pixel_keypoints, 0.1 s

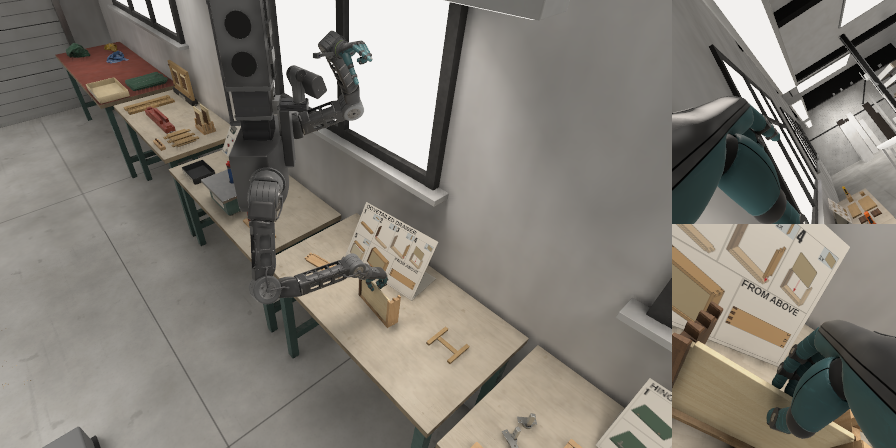R 169 266 1787, 8 77 63, 88 -35 32, 20, tips 15 30 124, 23 64 125, 6 64 125, -10 40 66. L 89 -513 1408, 44 88 -17, -33 34 88, 72, tips 15 12 123, 16 -105 124, 6 -44 75, -10 -40 69. Base. Camera 2326, -2 -77 -64

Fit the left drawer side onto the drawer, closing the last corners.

R538562500534596498544588501t500494500i500506500m500506500r500500500 L510227499521282497531258503t500497501i500502500m500500499r500499497 B500500500
